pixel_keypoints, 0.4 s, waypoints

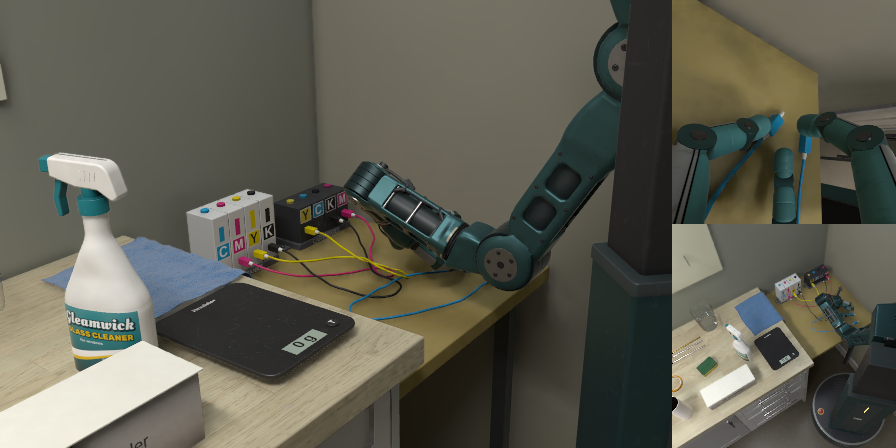R 220 50 1426, 84 45 30, 39 -11 -92, 28, tips 0 -22 152, 19 11 153, -19 11 152. Base. Camera 607, -3 -93 -36

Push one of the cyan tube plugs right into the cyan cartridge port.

R576509507624554502633552511t500506497i491495496m509495496
